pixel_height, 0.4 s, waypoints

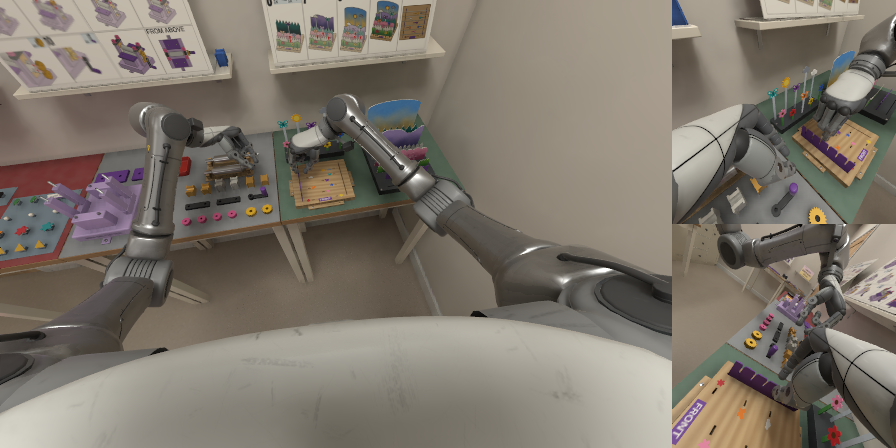R -111 536 514, -22 97 -4, -96 -22 -15, 3, tips 16 36 134, 17 65 135, 7 47 77, -11 44 71. L -248 482 494, 49 85 -20, -23 -9 -97, 3, tips 16 -36 135, 17 -64 135, 7 -47 81, -11 -44 72. Base. Camera 620, 0 86 50, 100 0 0

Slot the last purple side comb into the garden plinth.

R331156130498550498501t500500500i499500501m500500503r500500500 L251161138500500500501t499500500i500499500m500500500r500500500 B500500500
